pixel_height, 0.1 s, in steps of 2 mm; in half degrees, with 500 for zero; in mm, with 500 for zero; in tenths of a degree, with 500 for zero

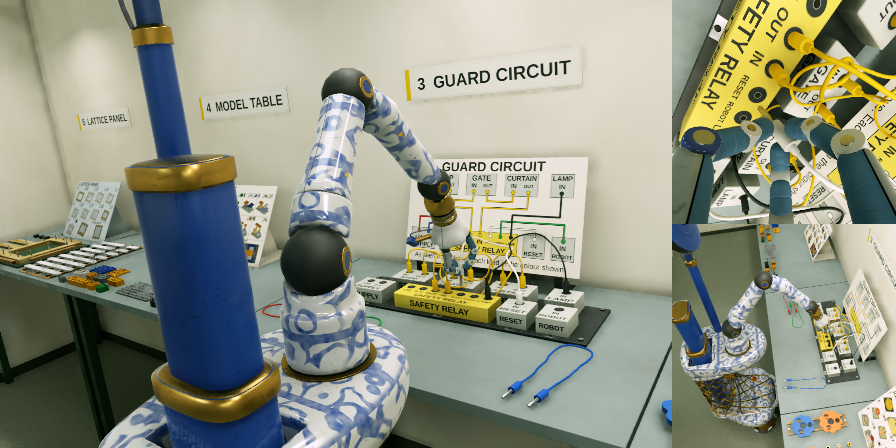R 254 460 1313, 24 91 34, 51 -42 76, 14, tips 0 -19 146, 12 3 146, -14 4 146. Base. Camera 1322, -3 24 97, 99 12 0

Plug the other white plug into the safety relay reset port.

R459266429500500500486t500500500i492499497m506500498 B500500500
